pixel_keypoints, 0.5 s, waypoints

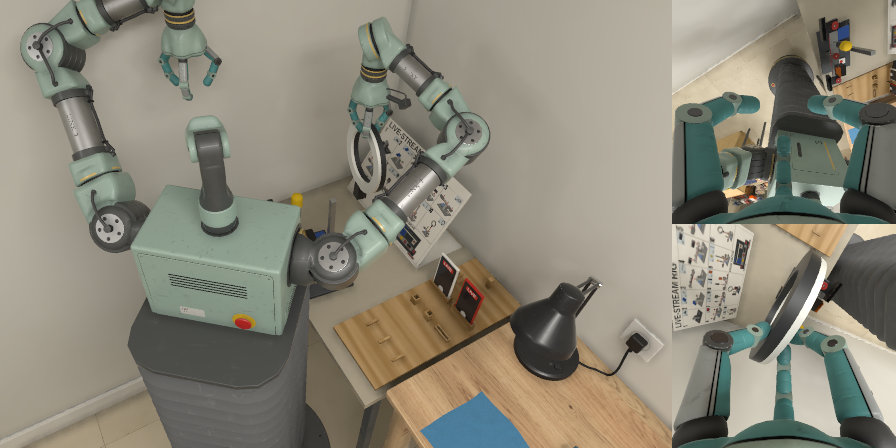R 75 -229 1313, -6 68 73, -91 27 -32, 18, tips 0 -25 147, 9 7 145, -12 7 144. L -324 -305 1199, -6 69 72, 83 -37 42, 59, tips 0 38 139, 32 -19 139, -32 -19 139. Base. Camera 1340, 6 -68 -73

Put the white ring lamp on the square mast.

R494299518495360515487363518t500516493i498488496m499493498 L346220500372287501336303499t500500500i500500500m500500500 B500500500
